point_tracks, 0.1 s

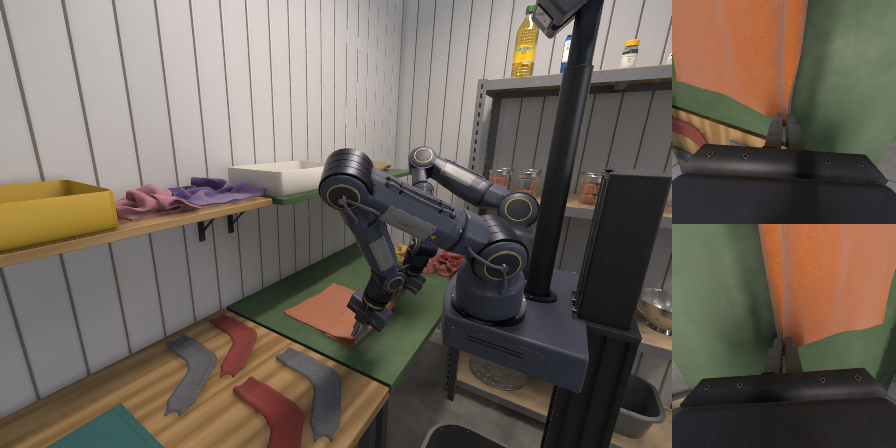R 204 255 1102, -31 83 46, -75 -51 41, 4. L 60 309 904, -31 83 46, 75 51 -41, 6. Base. Camera 585, 1 -96 -27
0: (408.8, 270.6, 1.047)
1: (397.2, 299.4, 1.097)
2: (391.3, 295.2, 1.107)
10: (371.8, 302.2, 0.849)
11: (359.9, 335.8, 0.899)
12: (352.8, 329.8, 0.909)
base: (0.000, 0.000, 0.000)

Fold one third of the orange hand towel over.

0: (411.1, 276.1, 1.047)
1: (399.4, 304.8, 1.096)
2: (394.5, 301.3, 1.104)
10: (375.0, 309.1, 0.848)
11: (363.8, 343.0, 0.897)
12: (356.1, 336.7, 0.908)
